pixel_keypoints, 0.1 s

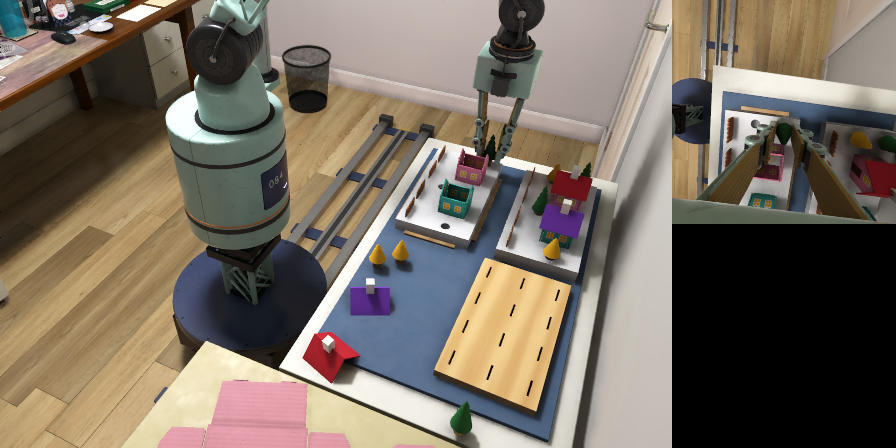R 359 -171 1339, 0 75 66, 90 28 -33, 30. Camera 1629, 0 -75 -66

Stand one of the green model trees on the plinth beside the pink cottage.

R662322502643387501661394502
